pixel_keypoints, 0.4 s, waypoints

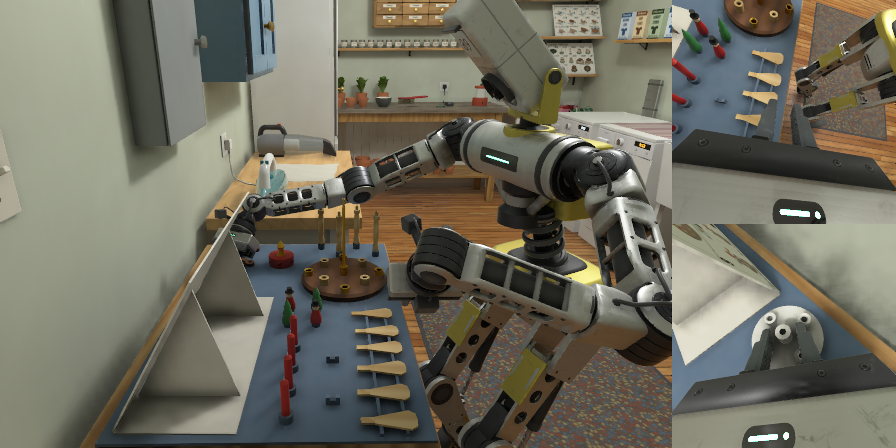R -298 130 1165, -37 84 -40, -87 -17 46, 33. L 134 128 792, 0 42 91, 100 -1 1, 21. Base. Camera 562, 0 -94 -35

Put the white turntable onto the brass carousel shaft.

R403515500385577506379574494 L590577500 B500500500
